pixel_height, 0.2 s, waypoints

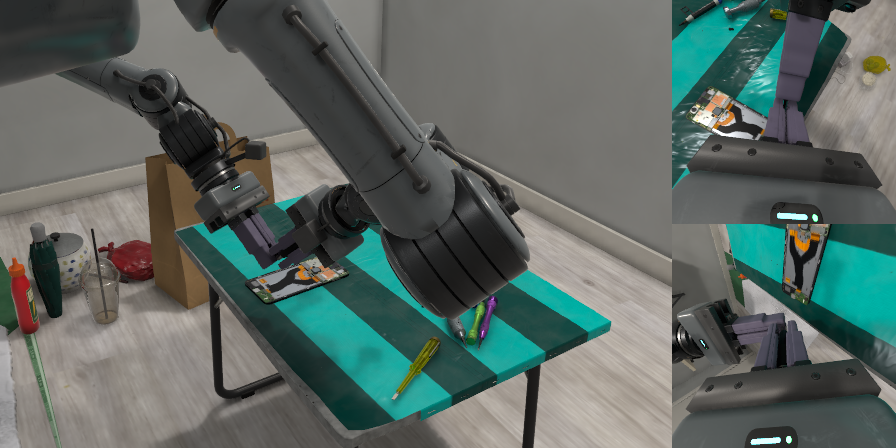R -71 532 912, -60 68 42, 57 73 -38, 13. L -95 547 929, 57 72 -40, -57 0 -82, 6. Base. Camera 637, 0 47 88, 100 0 0

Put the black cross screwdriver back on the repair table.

R282250105500500500487 L267253090501500500494 B495493489
